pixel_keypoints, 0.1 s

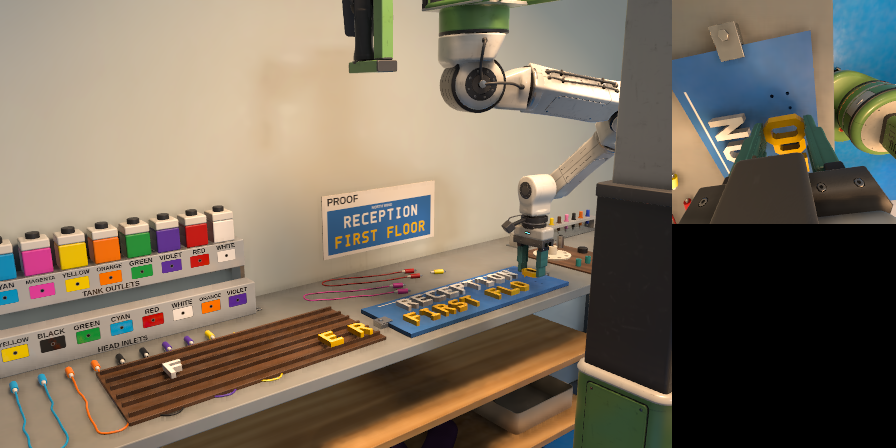R 536 125 1606, 2 97 23, 56 18 -81, 49. Base. Camera 1406, -2 -97 -23

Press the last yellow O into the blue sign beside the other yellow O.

R695505500684564498702572503 B500500500
